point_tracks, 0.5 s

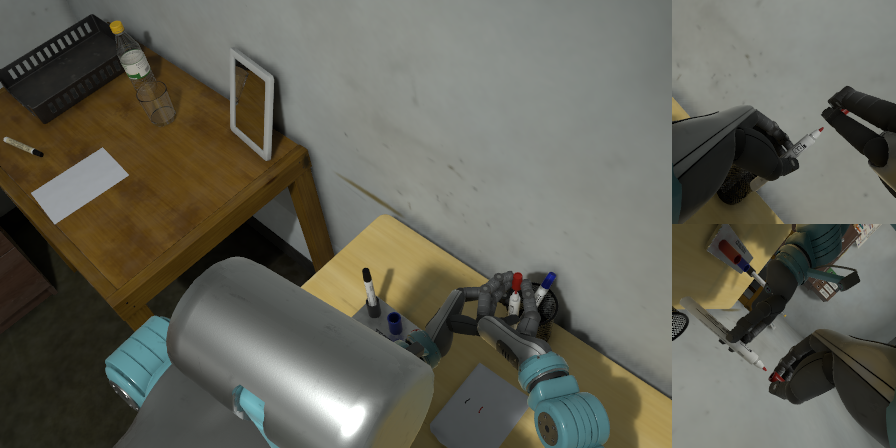R 265 91 956, 35 -76 55, -92 -17 35, 9, tips 15 34 125, 21 58 125, 5 57 126. L 277 139 1028, 98 -3 -19, -10 80 -59, 11, tips 15 -33 124, 21 -59 125, 4 -59 125. Base. Camera 1836, -16 -61 -78
0: (497.4, 355.3, 0.890)
1: (524.4, 286.6, 0.951)
2: (504.5, 282.6, 0.961)
3: (0.015, 0.034, 0.125)
4: (0.021, 0.058, 0.125)
5: (0.005, 0.057, 0.126)
10: (432.7, 310.4, 1.051)
11: (509.5, 319.1, 1.019)
12: (508.2, 301.9, 1.038)
13: (0.015, -0.033, 0.124)
14: (0.021, -0.059, 0.125)
15: (0.004, -0.059, 0.125)
base: (0.000, 0.000, 0.000)

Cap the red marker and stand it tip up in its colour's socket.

0: (497.1, 360.0, 0.901)
1: (520.9, 290.2, 0.962)
2: (507.2, 287.4, 0.969)
3: (0.015, 0.050, 0.119)
4: (0.020, 0.048, 0.121)
5: (0.005, 0.050, 0.123)
10: (432.5, 310.5, 1.052)
11: (509.1, 316.1, 1.023)
12: (508.3, 305.0, 1.035)
13: (0.015, -0.045, 0.121)
14: (0.021, -0.054, 0.123)
15: (0.005, -0.055, 0.123)
